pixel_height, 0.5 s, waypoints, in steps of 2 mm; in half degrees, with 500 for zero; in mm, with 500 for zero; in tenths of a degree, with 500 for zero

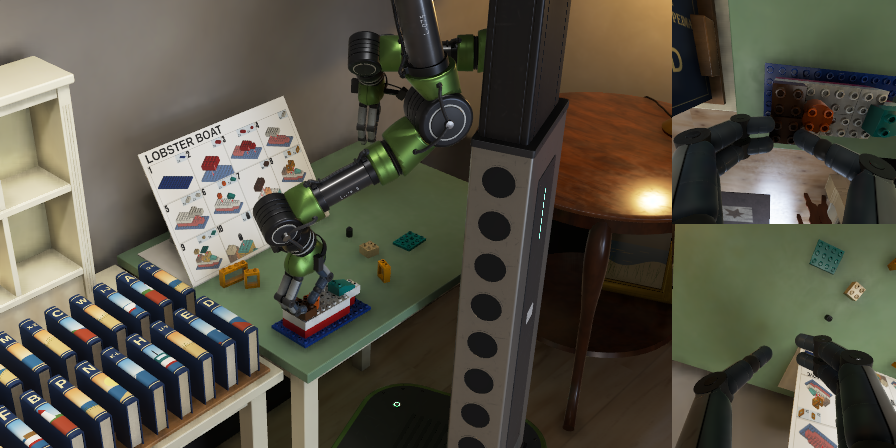R 85 1020 2102, 0 100 0, -26 0 -97, 25, tips 0 -22 145, 12 21 147, -12 21 147. L -53 1155 1613, -1 100 -2, 69 2 73, 18, tips 0 18 129, 12 -17 130, -12 -17 130. Base. Camera 1967, 0 51 86, 100 -1 0

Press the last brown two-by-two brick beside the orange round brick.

R370134473500500500501t500499500i500501500m500501500 L304308404500500500485t500494497i500504498m500505498 B500500500
